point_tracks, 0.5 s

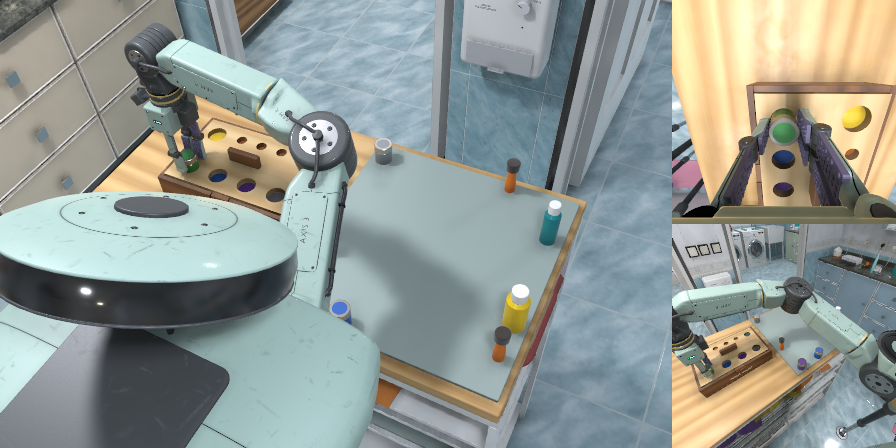R -290 -132 1342, 8 65 75, 46 -69 55, 34. Base. Camera 997, -8 -65 -75
0: (170.7, 107.2, 1.252)
1: (178.4, 164.3, 1.327)
2: (194.6, 146.5, 1.357)
base: (0.000, 0.000, 0.000)

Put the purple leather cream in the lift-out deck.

0: (170.9, 107.6, 1.253)
1: (176.5, 166.8, 1.324)
2: (196.7, 144.8, 1.362)
